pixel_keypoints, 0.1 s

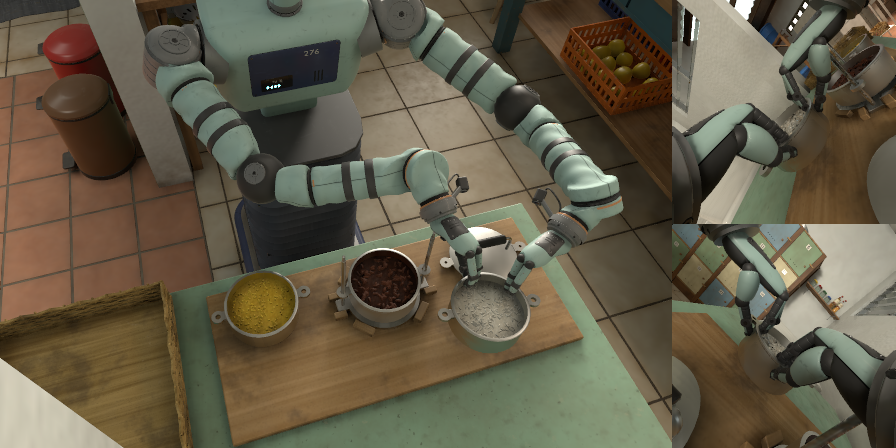R 230 93 935, 20 86 46, 35 38 -86, 0, tips 13 34 105, 20 45 106, 4 46 105. L 301 106 927, -35 77 53, 63 -22 74, 0, tips 12 -33 104, 15 -43 105, 3 -44 105. Base. Camera 1752, 0 -58 -82

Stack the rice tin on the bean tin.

R626459453629550458638559452t502522490i496483492m500494497 L719479452681563455676567454t503481492i501514494m500506497 B500500500
